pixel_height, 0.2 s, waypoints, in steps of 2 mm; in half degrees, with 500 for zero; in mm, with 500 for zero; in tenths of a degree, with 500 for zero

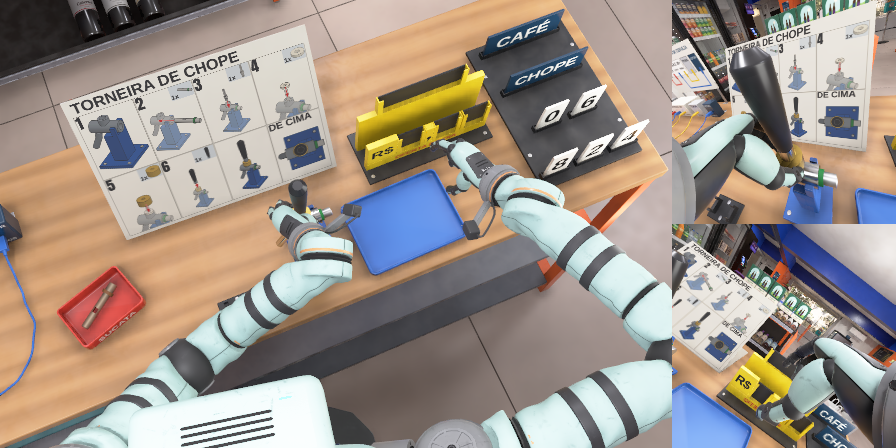R 176 1118 519, -34 91 24, -36 -36 86, 40, tips 12 3 104, 13 76 105, 5 36 62. L -58 1200 468, 21 88 43, 90 0 -44, 29, tips 14 -19 104, 18 -60 105, 3 -61 105. Base. Camera 2197, 0 94 35, 100 0 0

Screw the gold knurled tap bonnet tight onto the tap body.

R442167539t500500500i500500500m500500500 L300215498499513500485t500493499i499504499m500502500 B500500500
